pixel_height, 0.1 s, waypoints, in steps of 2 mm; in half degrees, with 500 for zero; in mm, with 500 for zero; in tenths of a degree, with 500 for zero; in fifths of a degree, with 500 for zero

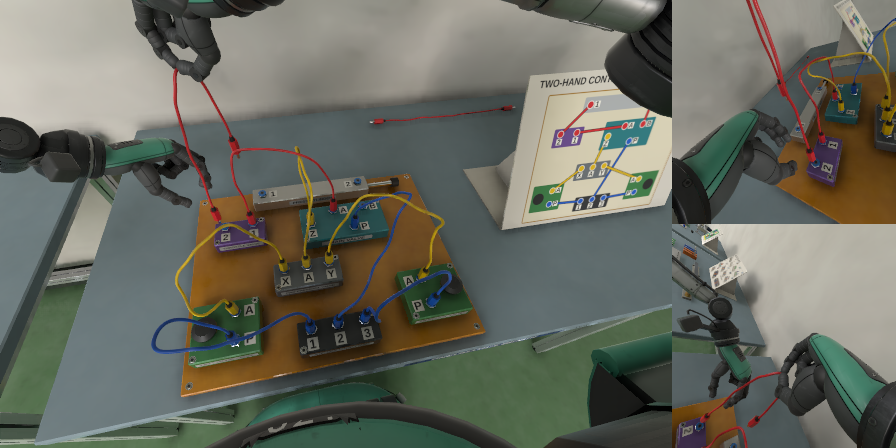R -190 182 364, -33 93 18, -83 -38 42, 0, tips 18 39 107, 19 52 108, 7 45 63, -10 43 56, -22 42 51. L -246 386 347, 37 93 -2, -56 21 -80, 29, tips 15 -25 125, 24 -69 126, 7 -68 125, -10 -40 66, -21 -39 59. Base. Head -11 49. Camera 1315, 2 81 58, 100 -2 0

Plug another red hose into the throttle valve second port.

R170058573500501500500t501507496i502494496m500500500r500500500l500500500 L190184469492507506499i500500500m500500500r500500499l501500500 B500500500
